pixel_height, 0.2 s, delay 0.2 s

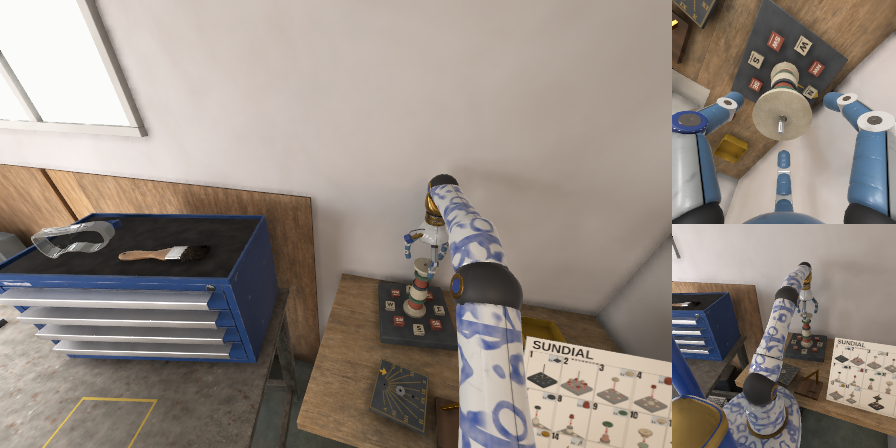R 289 505 579, 3 100 -1, 11 1 99, 99, tips 0 -58 147, 50 29 147, -50 29 147. Base. Camera 770, 0 53 85, 100 0 0

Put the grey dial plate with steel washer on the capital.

R426258276500500500511t500496500i504503500m495503499 B500500500
